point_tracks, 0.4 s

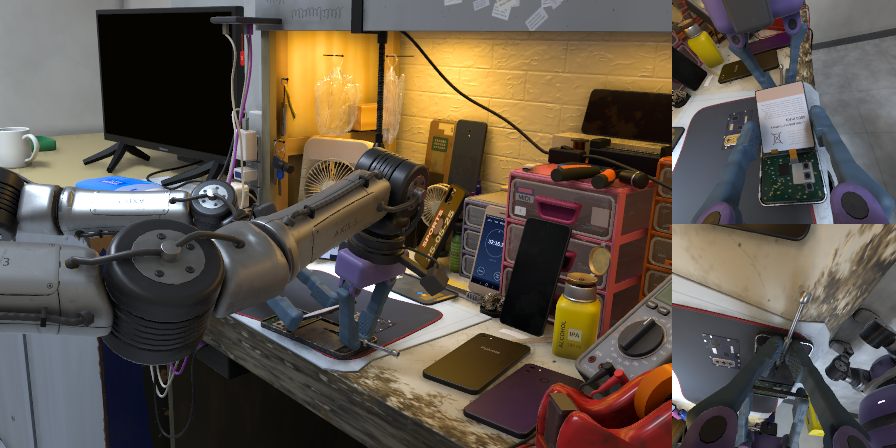R 26 140 883, -17 90 40, -70 17 -69, 6. L -34 112 927, 67 63 -39, -62 19 -76, 62. Camera 386, 2 -97 -26
0: (373.9, 250.0, 0.835)
1: (362.5, 330.3, 0.892)
2: (348.4, 336.2, 0.874)
10: (253.1, 249.0, 0.973)
11: (288.8, 316.0, 0.896)
12: (328.5, 298.6, 0.959)

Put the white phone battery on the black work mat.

0: (374.5, 252.7, 0.835)
1: (361.1, 333.7, 0.890)
2: (350.4, 338.1, 0.876)
10: (240.7, 225.9, 0.991)
11: (278.3, 294.1, 0.926)
12: (310.7, 279.6, 0.990)
